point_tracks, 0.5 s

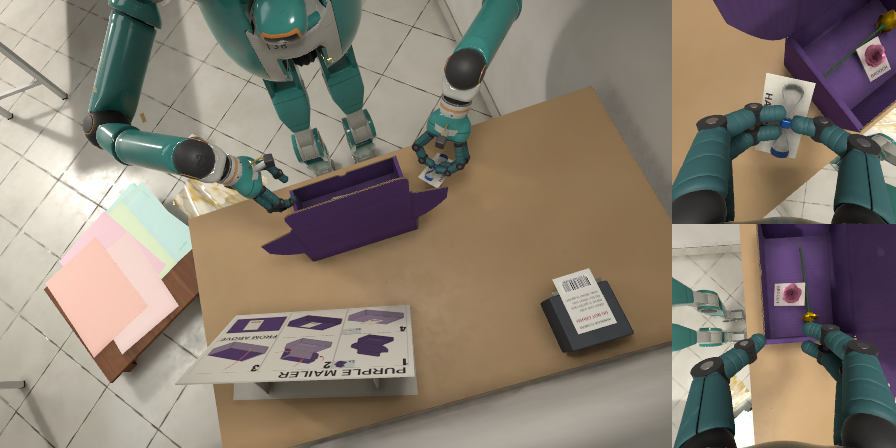R -114 -76 967, 60 18 78, 23 90 -38, 40, tips 0 -29 146, 12 28 146, -12 27 147. L 225 -122 969, -6 70 71, -89 -36 28, 6, tips 0 15 130, 12 -6 131, -12 -10 131. Base. Camera 1022, -18 -31 -93
0: (242.3, 174.5, 0.873)
1: (281.4, 177.2, 0.978)
2: (286.4, 200.4, 0.955)
3: (0.000, -0.029, 0.146)
4: (0.012, 0.028, 0.146)
5: (-0.012, 0.027, 0.147)
10: (449.0, 121.8, 0.884)
11: (430.2, 166.5, 0.973)
12: (441.4, 170.3, 0.966)
13: (0.000, 0.015, 0.130)
14: (0.012, -0.006, 0.131)
15: (-0.012, -0.010, 0.131)
base: (0.000, 0.000, 0.000)

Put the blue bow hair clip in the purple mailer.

0: (242.3, 174.5, 0.873)
1: (281.4, 177.3, 0.978)
2: (286.3, 200.4, 0.955)
4: (0.012, 0.029, 0.146)
5: (-0.012, 0.028, 0.147)
10: (394.0, 126.4, 0.886)
11: (381.3, 170.0, 0.976)
12: (389.4, 173.3, 0.970)
13: (0.000, 0.013, 0.129)
14: (0.012, -0.004, 0.130)
15: (-0.012, -0.007, 0.129)
